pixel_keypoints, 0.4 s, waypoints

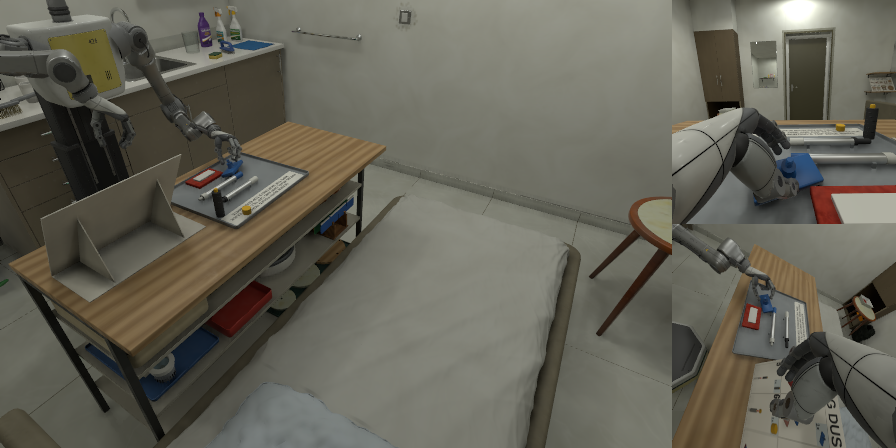R -680 -249 1211, -22 87 45, 80 -10 59, 36, tips 14 25 134, 25 76 136, 6 77 136, -11 78 131. L -453 -271 1672, 16 98 -14, -91 20 37, 45, tips 14 -20 134, 25 -82 135, 7 -82 135, -11 -43 71. Base. Camera 1630, 0 -81 -58

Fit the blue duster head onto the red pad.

R276318500269377502286377498t500500500i500500501m500499500 L389366502386411503400403500t500500500i500500500r500500500 B500500500
